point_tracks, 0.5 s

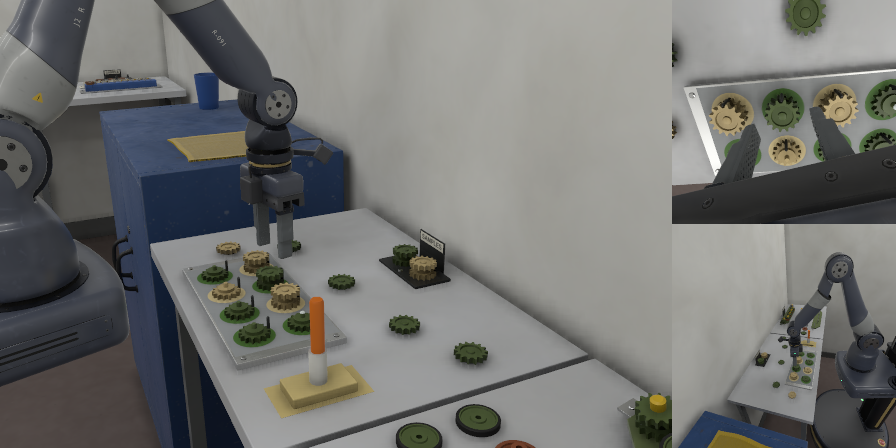R -97 30 1027, 1 93 36, 59 28 -75, 54. Base. Camera 1275, -1 -93 -36
0: (269.5, 168.4, 0.984)
1: (260.8, 235.4, 1.055)
2: (285.7, 250.0, 0.999)
base: (0.000, 0.000, 0.000)

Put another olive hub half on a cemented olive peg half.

0: (323.2, 136.7, 0.978)
1: (312.8, 205.9, 1.050)
2: (336.4, 219.8, 0.990)
